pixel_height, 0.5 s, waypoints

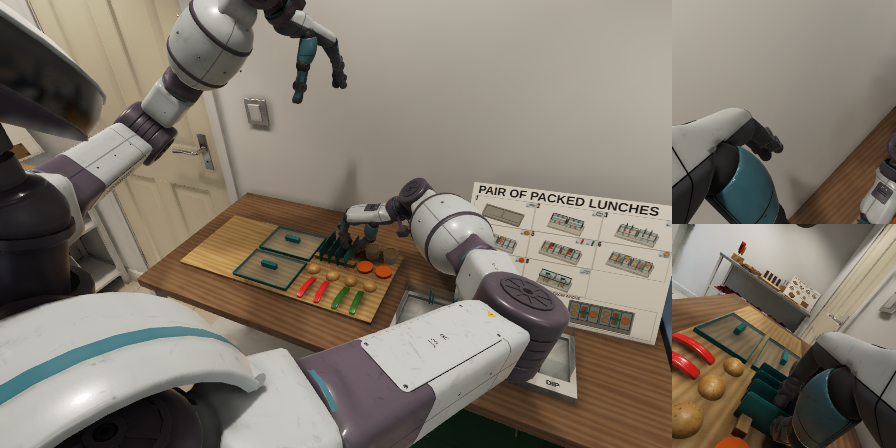R 10 655 844, -28 95 14, -86 -31 40, 10, tips 21 43 153, 29 73 155, 6 74 155. L -50 228 889, 0 100 0, -66 0 -75, 119, tips 22 14 152, 30 -130 154, 6 -130 154. Base. Camera 716, -3 57 82, 100 6 0

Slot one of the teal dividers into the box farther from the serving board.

R352244061500500500490t500506499i500493500m500493500 L319087488 B500500500
